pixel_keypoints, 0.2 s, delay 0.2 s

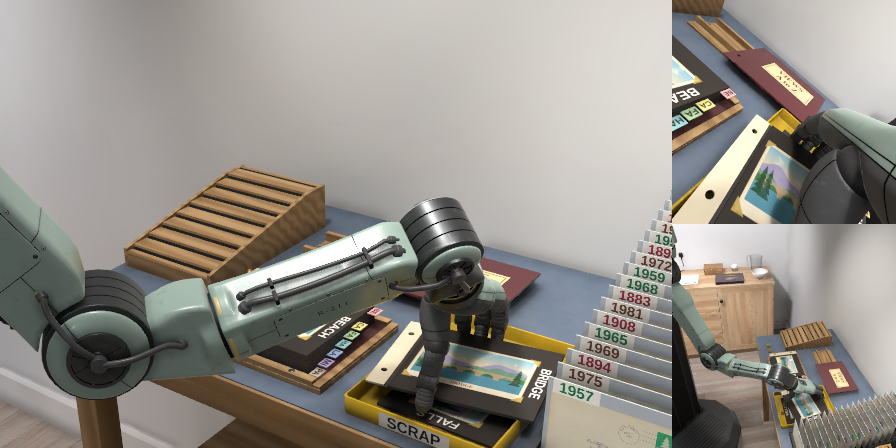R 136 171 1183, -1 90 44, 42 -40 82, 115, tips 20 -28 139, 28 140 140, 5 140 143, -16 140 138. Base. Camera 666, -2 -91 -41

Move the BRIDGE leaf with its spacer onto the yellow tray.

R617579500t497492494i500508494m500508492r500508493 B500500500
